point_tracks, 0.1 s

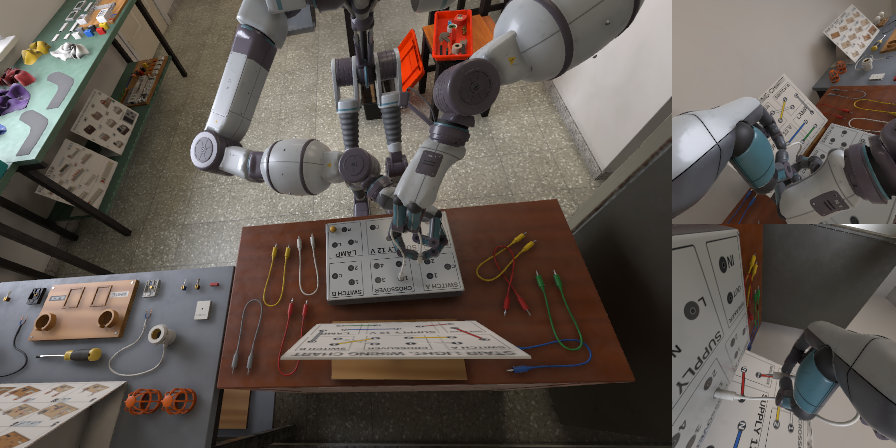R 187 79 674, 6 99 -16, 95 -11 -29, 0, tips 23 42 133, 27 67 136, 9 55 78. L 148 -4 618, 8 62 78, 50 -70 51, 0, tips 25 -47 132, 28 -68 134, 9 -55 84. Base. Camera 799, -16 -48 -86
0: (415.2, 205.2, 0.693)
1: (416.2, 259.5, 0.677)
2: (425.7, 258.8, 0.671)
3: (0.023, 0.042, 0.133)
4: (0.027, 0.067, 0.136)
5: (0.009, 0.055, 0.078)
10: (416.6, 176.6, 0.525)
11: (410.9, 217.7, 0.623)
12: (407.2, 224.7, 0.613)
13: (0.025, -0.047, 0.132)
14: (0.028, -0.068, 0.134)
15: (0.009, -0.055, 0.084)
base: (0.000, 0.000, 0.000)

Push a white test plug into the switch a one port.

0: (415.2, 205.1, 0.692)
1: (416.3, 259.4, 0.677)
2: (425.9, 258.7, 0.671)
3: (0.026, 0.060, 0.125)
4: (0.031, 0.052, 0.126)
10: (416.5, 176.5, 0.524)
11: (411.7, 216.2, 0.625)
12: (406.4, 226.0, 0.611)
13: (0.024, -0.039, 0.133)
14: (0.026, -0.078, 0.135)
15: (0.009, -0.054, 0.092)
